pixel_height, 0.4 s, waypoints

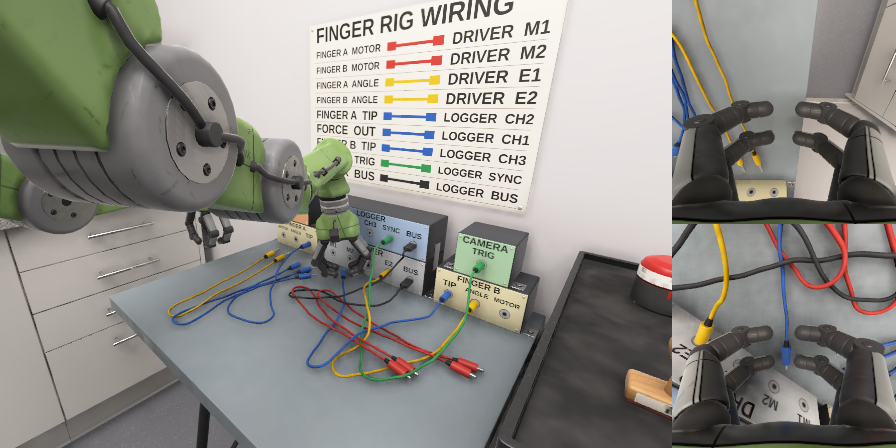R 22 348 679, 14 99 -1, -99 14 3, 20, tips 19 -18 131, 18 18 130, -18 18 131, -18 -18 131. L -299 310 751, 0 100 0, -76 0 65, 21, tips 18 18 131, 18 -19 130, -18 -18 131, -18 18 131. Base. Camera 370, 0 32 95, 100 -1 0

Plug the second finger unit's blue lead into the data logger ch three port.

R340281000501501505499t500500500i500501500m500501500r500500500 L209244060500500500501i500500500m500500500r500500500 B500500500
